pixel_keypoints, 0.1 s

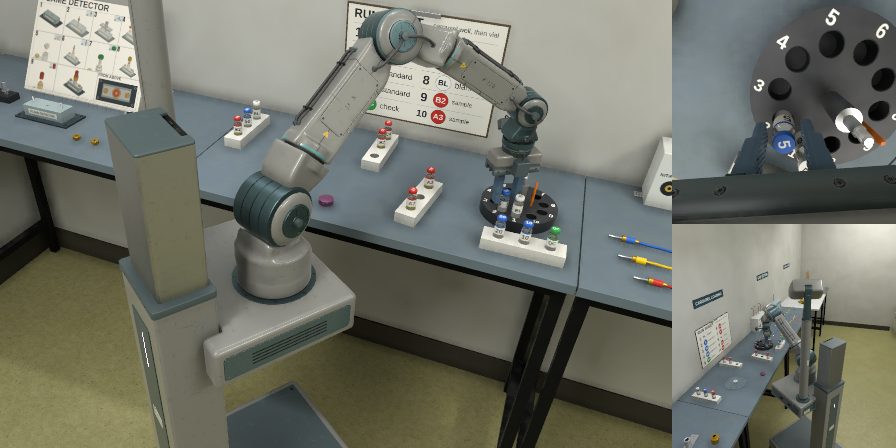R 391 -64 1407, -4 82 58, 97 -10 21, 34. Base. Camera 1651, 5 -82 -57

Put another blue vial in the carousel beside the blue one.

R679383496 B500500500
